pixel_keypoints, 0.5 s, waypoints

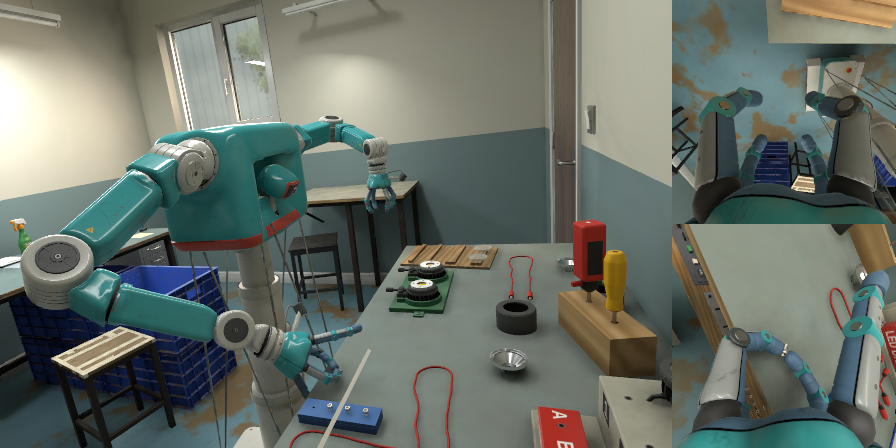R 5 277 779, 87 43 25, 19 19 -96, 6, tips 0 -9 111, 91 0 113, 0 10 111, -90 0 114. L 162 -57 1485, 12 97 23, 41 16 -90, 64, tips 0 39 123, 39 0 123, 0 -38 123, -39 0 123. Base. Camera 453, -13 -97 -23

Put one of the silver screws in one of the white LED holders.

R444647485498684484500692491t500501499i503500497m500499499r497500496 L541426500551477497537473503t500499500i500500500m500500500r499500500 B500500500
